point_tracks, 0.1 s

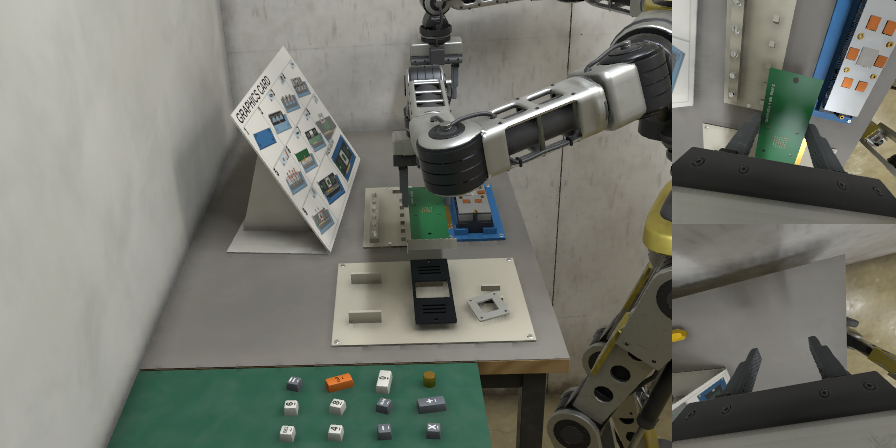R 224 -291 1833, 6 88 46, 100 -4 -7, 67. L 158 -45 1443, 6 88 47, 100 -3 -7, 62. Base. Camera 722, -7 -89 -46
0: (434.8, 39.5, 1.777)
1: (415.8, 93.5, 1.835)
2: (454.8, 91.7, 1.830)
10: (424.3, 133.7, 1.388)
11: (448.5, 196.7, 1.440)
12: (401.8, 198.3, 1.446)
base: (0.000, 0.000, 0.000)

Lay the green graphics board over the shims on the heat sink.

0: (434.8, 39.5, 1.778)
1: (415.8, 93.6, 1.836)
2: (454.8, 91.7, 1.830)
10: (440.0, 120.2, 1.422)
11: (460.2, 182.2, 1.476)
12: (420.4, 183.7, 1.481)
